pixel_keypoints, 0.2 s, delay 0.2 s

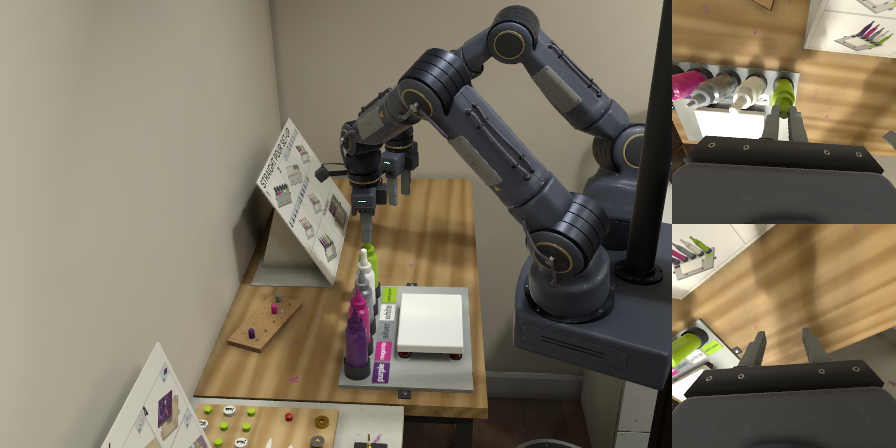R 151 -69 1811, 6 88 47, 53 -43 73, 52. L 66 21 1609, 6 88 48, 12 -48 87, 12. Base. Camera 951, -6 -88 -48

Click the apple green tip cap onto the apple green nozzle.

R561386500555464500569446500 L527433498529507495529514501
